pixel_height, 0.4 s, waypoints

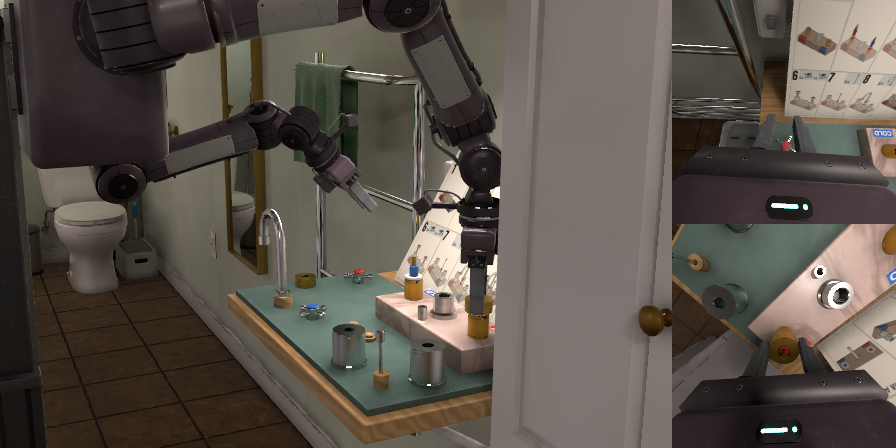R 211 414 1217, 0 100 0, 23 0 97, 41. L 58 352 1643, 62 75 24, 36 1 -93, 25. Base. Camera 522, 0 23 97, 100 1 0

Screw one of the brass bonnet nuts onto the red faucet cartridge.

R477305100500500500489 L365202169 B500500500
